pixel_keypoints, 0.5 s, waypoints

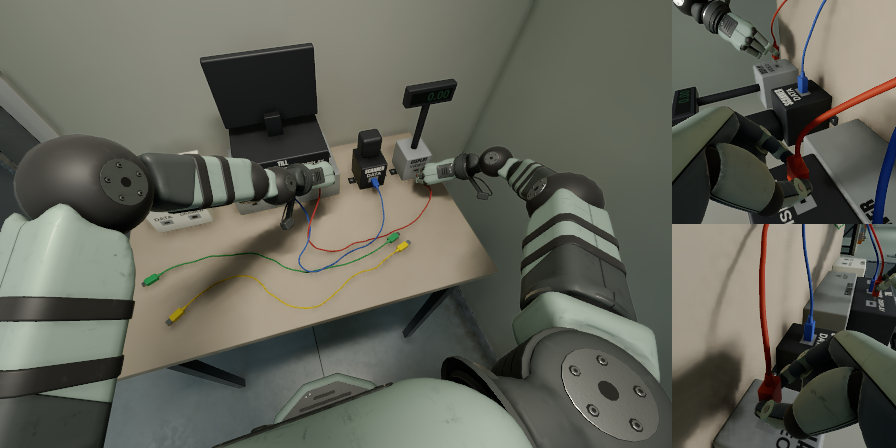R 250 -134 833, -18 -13 98, -96 22 -15, 6, tips 13 27 104, 13 54 105, 6 38 53, -8 36 46. L -47 -112 711, -20 -19 96, -96 22 -15, 7, tips 11 -26 104, 13 -54 105, 6 -38 53, -8 -36 46. Base. Head -17 56. Camera 664, 0 -55 -83

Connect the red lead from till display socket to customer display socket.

R607425507587427505582429507t501517494i503482494m500500500r500499501 L487432508476431508483428506t503482494i503518494m500501501r500501501 B500500500 E504498
